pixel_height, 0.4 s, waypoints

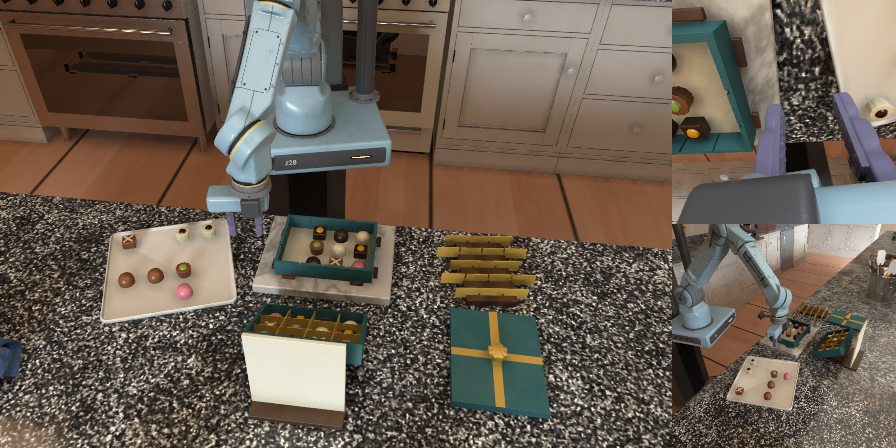R -146 678 782, 0 100 0, -100 0 -4, 36. Base. Camera 761, 0 65 76, 100 0 0

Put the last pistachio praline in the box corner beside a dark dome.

R205240074500487500500 B500500500
